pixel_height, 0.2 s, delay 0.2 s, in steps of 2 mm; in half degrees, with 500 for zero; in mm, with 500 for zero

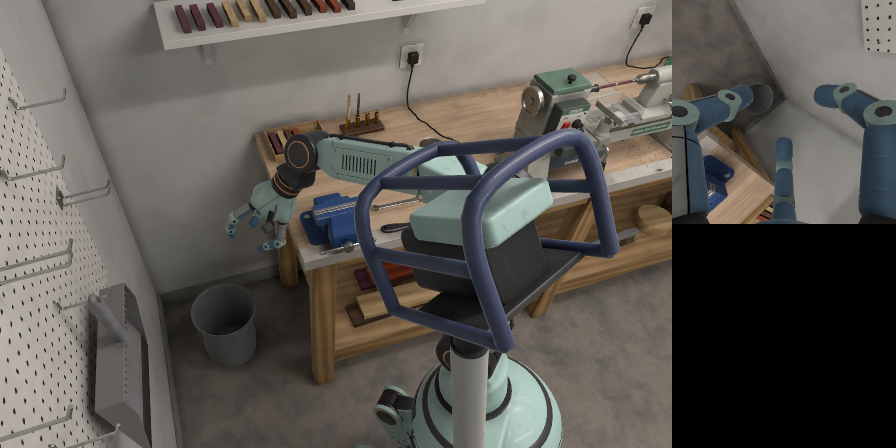R -170 819 753, -52 85 -4, -68 -39 61, 60, tips 0 -39 146, 33 19 146, -33 19 146. Camera 1935, 1 72 69, 100 -1 0

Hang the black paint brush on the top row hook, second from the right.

R278212548489519480499t500500500i500500500m500500499
